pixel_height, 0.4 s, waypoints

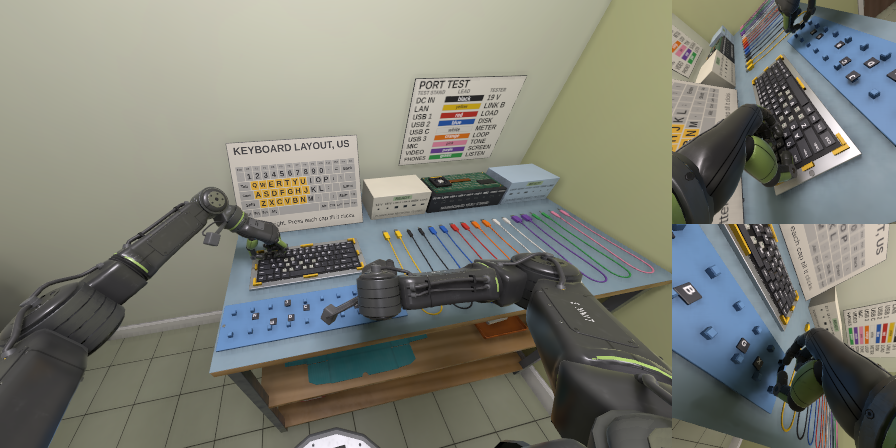R 122 493 322, 46 88 10, -21 -1 98, 4, tips 18 33 107, 18 59 108, 7 45 62, -10 42 56, -22 42 51. L -192 496 439, 0 100 -1, -98 0 -18, 14, tips 17 -26 107, 17 -68 108, 7 -43 74, -10 -40 66, -21 -39 59. Base. Camera 515, 0 64 77, 100 0 0

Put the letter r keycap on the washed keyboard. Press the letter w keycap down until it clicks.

R383293022502502490496t500506497i501493497m500499501r500500500l500500500 L269257019500500500501t500500499i500499500m500500500r500501500l500500499 B500500500
